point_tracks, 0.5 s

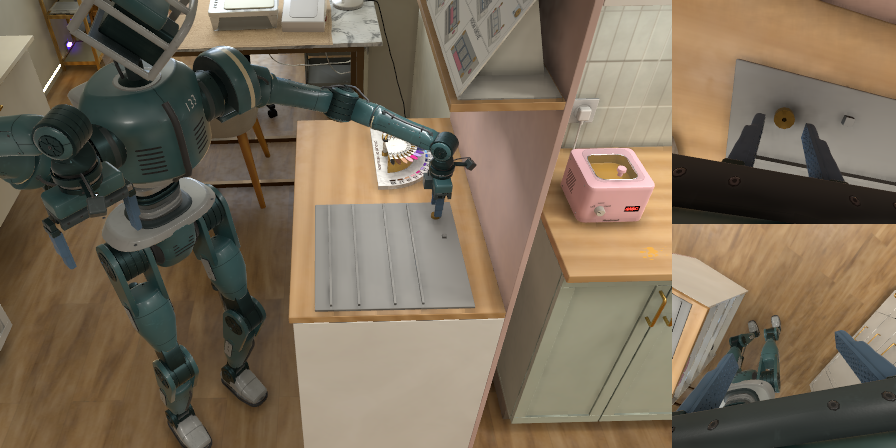R -376 27 986, 1 73 68, -68 50 -53, 110. L 285 -49 1733, 1 73 68, 4 68 -73, 43. Base. Camera 1191, -1 -73 -68
0: (80.5, 181.4, 0.905)
1: (136.7, 219.5, 1.021)
2: (65.2, 260.9, 0.952)
10: (440.0, 172.2, 1.652)
11: (437.4, 213.0, 1.710)
12: (433.9, 198.5, 1.756)
base: (0.000, 0.000, 0.000)

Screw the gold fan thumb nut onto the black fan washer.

0: (80.6, 181.4, 0.905)
1: (136.8, 219.5, 1.021)
2: (65.3, 260.9, 0.952)
10: (438.8, 179.6, 1.668)
11: (436.0, 218.9, 1.729)
12: (432.9, 205.9, 1.770)
